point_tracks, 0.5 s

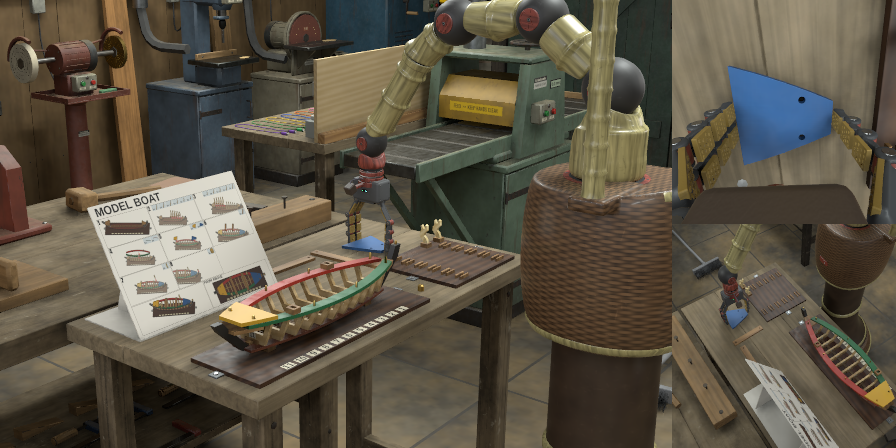R 94 51 2637, 0 96 29, 73 20 -65, 104. Camera 828, 0 -96 -29
0: (370.3, 198.8, 2.602)
1: (352.8, 237.2, 2.677)
2: (387.8, 246.9, 2.597)

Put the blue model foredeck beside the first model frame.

0: (371.0, 184.3, 2.530)
1: (351.4, 225.7, 2.593)
2: (390.7, 231.9, 2.539)
